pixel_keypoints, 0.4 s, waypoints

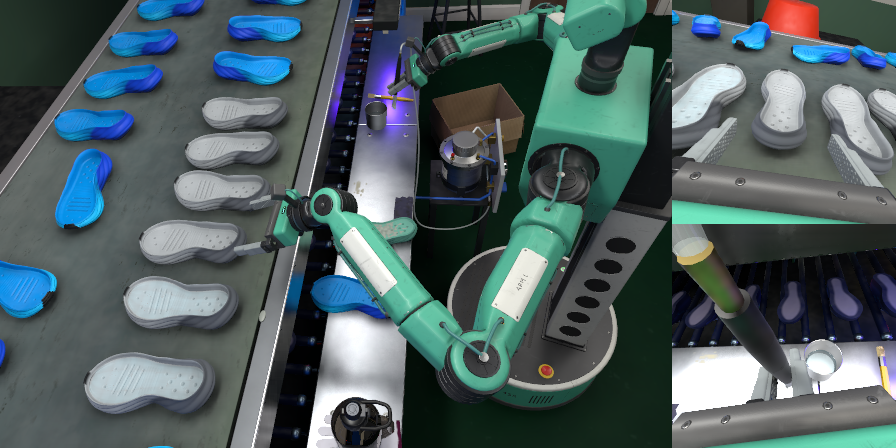R 182 -439 1615, -72 42 55, 0 -80 60, 15. L -182 6 1036, -86 18 48, 16 -79 59, 110. Base. Camera 1920, -11 -61 -78

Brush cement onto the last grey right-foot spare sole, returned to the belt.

R584266501555301503554295498 L431509555397488550379560554 B500500500
